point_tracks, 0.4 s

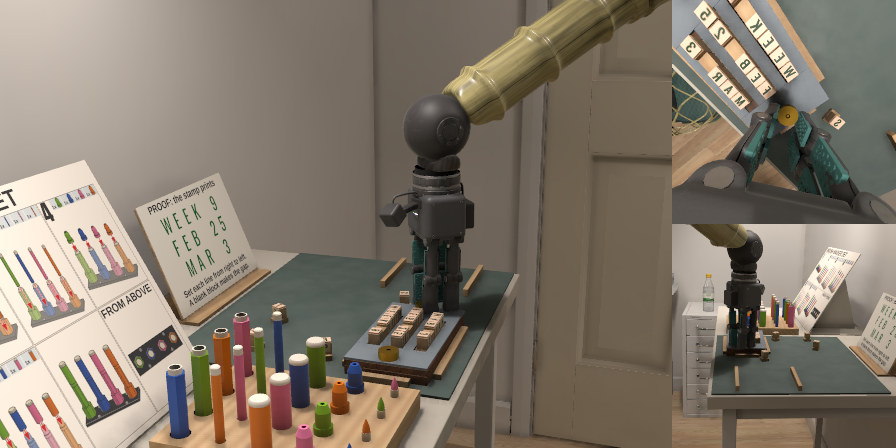R 137 97 1141, 3 96 27, -25 -25 93, 24. Camera 1236, -3 -96 -27
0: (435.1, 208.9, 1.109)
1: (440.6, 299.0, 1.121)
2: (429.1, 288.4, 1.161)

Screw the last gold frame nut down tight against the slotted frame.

0: (434.6, 207.7, 1.109)
1: (442.0, 299.8, 1.113)
2: (426.9, 285.6, 1.168)
